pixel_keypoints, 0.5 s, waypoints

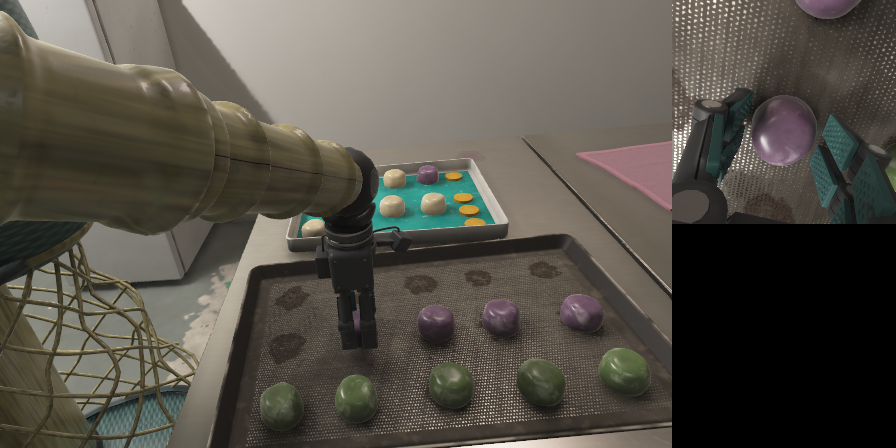R 34 146 676, 11 86 49, -4 50 -86, 62. Base. Camera 496, -11 -86 -49

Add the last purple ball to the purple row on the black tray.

R514523484 B500500500
